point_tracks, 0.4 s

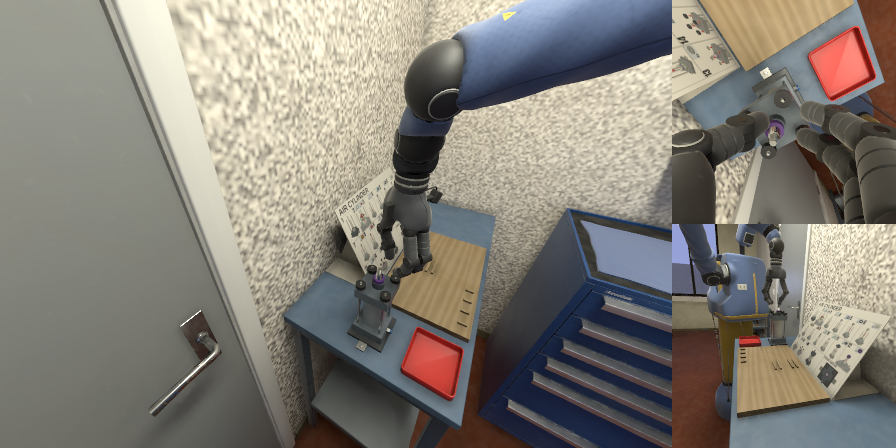R 137 79 542, 1 83 56, 40 51 -76, 29, tips 0 -26 177, 15 25 178, -15 25 178. Base. Camera 619, 0 -83 -55
0: (404.2, 212.8, 0.475)
1: (389.7, 251.8, 0.561)
2: (402.6, 265.3, 0.524)
3: (0.000, -0.026, 0.177)
4: (0.015, 0.025, 0.178)
5: (-0.015, 0.025, 0.178)
base: (0.000, 0.000, 0.000)

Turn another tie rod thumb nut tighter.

0: (401.4, 211.9, 0.447)
1: (382.7, 255.7, 0.526)
2: (403.9, 264.9, 0.502)
3: (0.000, -0.027, 0.177)
5: (-0.015, 0.024, 0.178)
